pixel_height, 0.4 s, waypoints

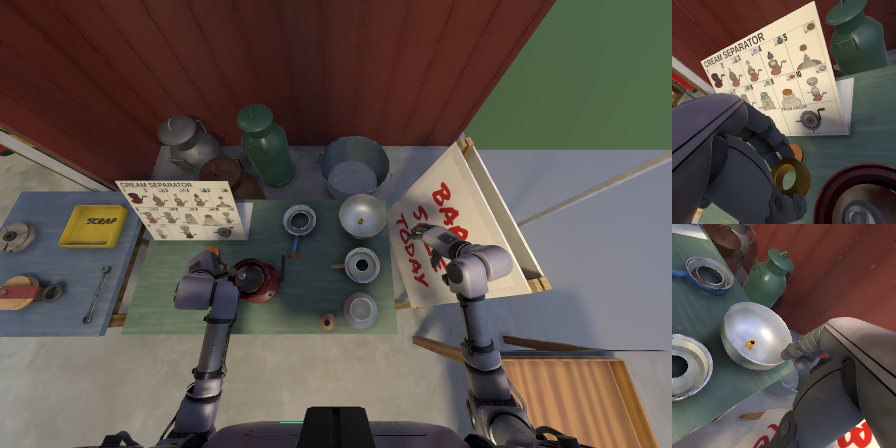R 281 702 184, 0 100 0, -50 0 87, 96, tips 15 -12 123, 26 105 124, 5 106 125, -16 106 122, -40 102 103. L -377 734 130, 0 100 0, 62 0 -79, 32, tips 15 -23 124, 23 -70 125, 5 -71 125, -12 -42 56, -28 -40 51. Base. Head 0 69. Camera 986, 0 93 36, 100 0 0

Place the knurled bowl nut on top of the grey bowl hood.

R421248285500500500500t500500500i500500500m500500500r500500500 L219267253500500500485t503473491i499515496m500514495r500500500l500500500 B488473500 E499500
